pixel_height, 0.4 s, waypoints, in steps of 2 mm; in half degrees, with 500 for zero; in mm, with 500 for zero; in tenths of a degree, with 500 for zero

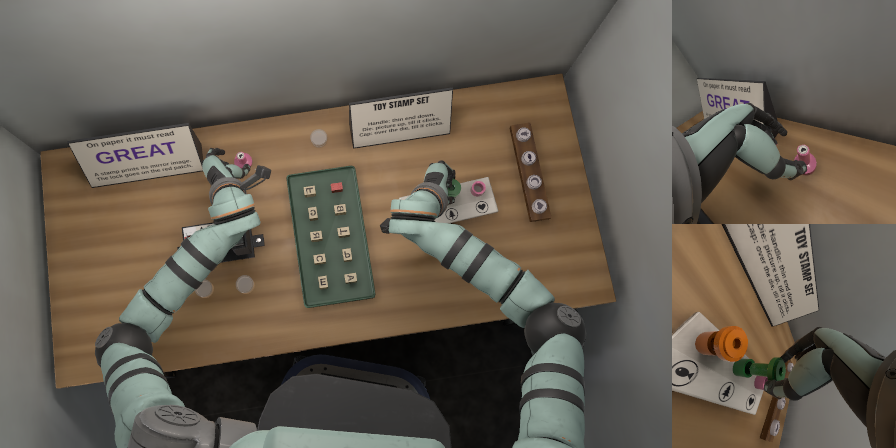R 195 1328 364, 52 85 -1, 7 -2 100, 19, tips 13 17 104, 13 61 106, 6 37 54. L -222 1339 424, 28 84 47, 85 2 -53, 29, tips 13 -11 104, 13 -68 105, 5 -37 63. Base. Camera 2205, -2 98 22, 100 2 0

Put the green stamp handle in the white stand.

R449189432500500501485t501508499i500494499m500500500 L232159433500500500501t500500500i500500500m500500500
